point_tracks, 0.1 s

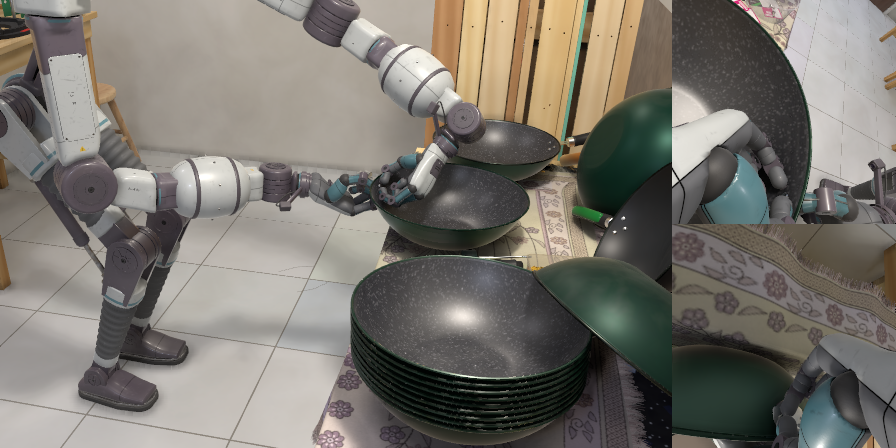R 100 -93 1726, 85 -34 -40, 53 58 62, 0, tips 25 47 133, 27 68 135, 9 56 79. L 105 -85 1721, -84 24 49, 1 -89 45, 2, tips 24 -42 133, 28 -73 135, 9 -55 91. Base. Camera 1347, 2 -89 -46
0: (334.2, 201.7, 1.775)
1: (374.9, 181.4, 1.720)
2: (379.0, 186.6, 1.732)
3: (0.025, 0.047, 0.133)
4: (0.027, 0.068, 0.135)
5: (0.009, 0.056, 0.079)
10: (424.6, 173.4, 1.662)
11: (379.2, 183.3, 1.726)
12: (379.4, 191.2, 1.716)
13: (0.024, -0.042, 0.133)
14: (0.028, -0.073, 0.135)
15: (0.009, -0.055, 0.091)
base: (0.000, 0.000, 0.000)

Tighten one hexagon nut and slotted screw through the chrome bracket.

0: (334.4, 201.6, 1.774)
1: (375.1, 181.3, 1.720)
2: (379.2, 186.4, 1.732)
3: (0.025, 0.052, 0.130)
4: (0.028, 0.061, 0.131)
10: (424.4, 173.3, 1.662)
11: (379.0, 183.1, 1.726)
12: (379.2, 191.4, 1.716)
13: (0.026, -0.041, 0.133)
14: (0.027, -0.073, 0.136)
15: (0.009, -0.055, 0.093)
